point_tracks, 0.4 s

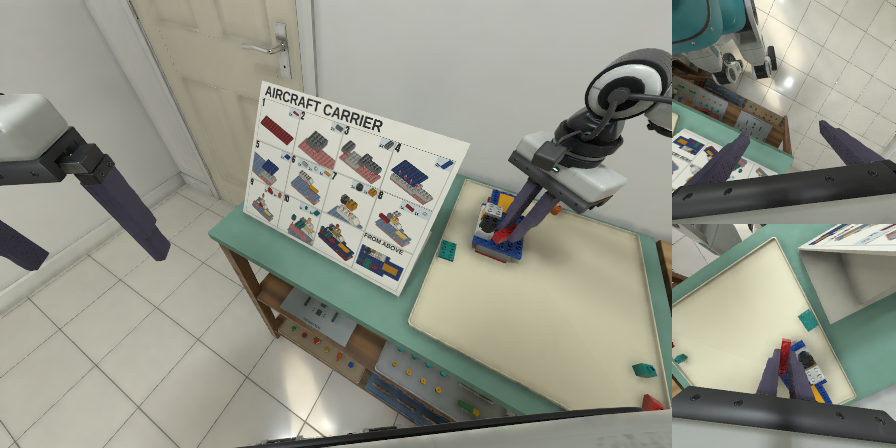R 327 11 495, 0 64 77, -37 -71 60, 14. L -274 31 302, 0 64 77, -100 7 -6, 128. Base. Camera 496, 0 -64 -77
0: (550.7, 179.5, 0.403)
1: (517.9, 235.9, 0.484)
2: (503.8, 222.5, 0.505)
10: (-11.3, 165.8, 0.210)
11: (25.3, 255.7, 0.298)
12: (161.7, 245.7, 0.307)
base: (0.000, 0.000, 0.000)

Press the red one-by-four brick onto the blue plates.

0: (567.3, 170.1, 0.410)
1: (530.5, 222.8, 0.498)
2: (519.3, 217.6, 0.507)
10: (-11.4, 165.7, 0.210)
11: (25.2, 255.6, 0.298)
12: (161.7, 245.6, 0.307)
